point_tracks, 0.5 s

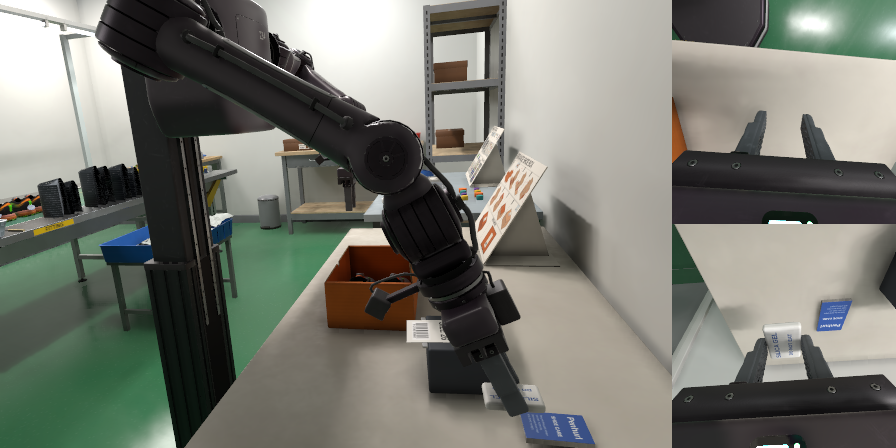R 188 178 482, 49 87 12, 20 -24 95, 39. L 45 -57 1361, 6 97 24, 23 -25 94, 40. Base. Camera 1224, -7 -97 -23
0: (458.9, 293.4, 0.468)
1: (514.0, 404.4, 0.454)
2: (504.5, 371.9, 0.510)
10: (347.5, 165.1, 1.332)
11: (351.6, 202.4, 1.389)
12: (347.7, 206.4, 1.333)
base: (0.000, 0.000, 0.000)

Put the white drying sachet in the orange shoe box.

0: (457.1, 292.3, 0.466)
1: (512.2, 402.5, 0.454)
2: (503.3, 371.8, 0.507)
10: (346.9, 165.2, 1.333)
11: (351.0, 202.4, 1.390)
12: (347.1, 206.5, 1.333)
